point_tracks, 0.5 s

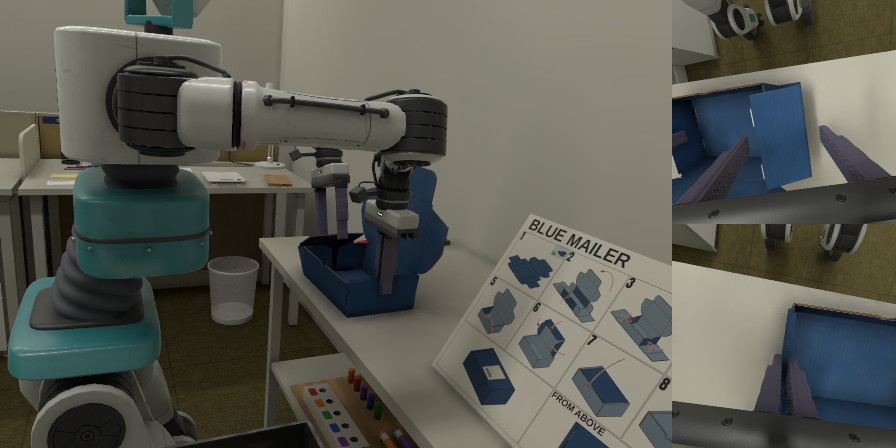R 95 126 1035, -8 96 26, -42 -27 87, 8. L -9 25 1248, 5 100 0, -42 2 91, 104. Base. Camera 447, 8 -96 -27
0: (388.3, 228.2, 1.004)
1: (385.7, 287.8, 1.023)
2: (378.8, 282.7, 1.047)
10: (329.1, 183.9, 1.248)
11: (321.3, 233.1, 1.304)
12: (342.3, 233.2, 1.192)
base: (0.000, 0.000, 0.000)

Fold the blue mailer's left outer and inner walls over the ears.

0: (388.3, 228.6, 1.004)
1: (385.5, 288.0, 1.024)
2: (379.3, 283.4, 1.046)
10: (327.3, 191.9, 1.261)
11: (322.4, 243.2, 1.302)
12: (343.3, 236.8, 1.190)
